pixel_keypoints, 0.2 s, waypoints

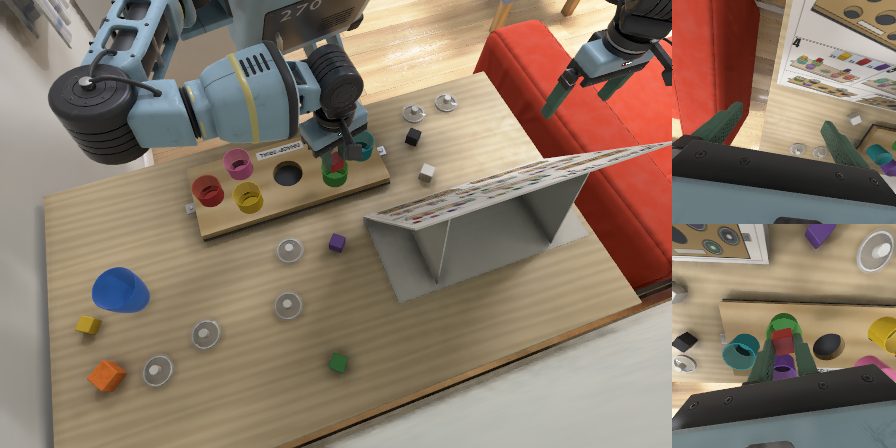R -3 -128 756, 0 41 91, -82 52 -23, 26. L 431 -219 688, 0 41 91, -94 31 -14, 110. Base. Camera 732, -1 -41 -91

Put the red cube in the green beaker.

R497350521502404514494411522 L784232500 B500500500
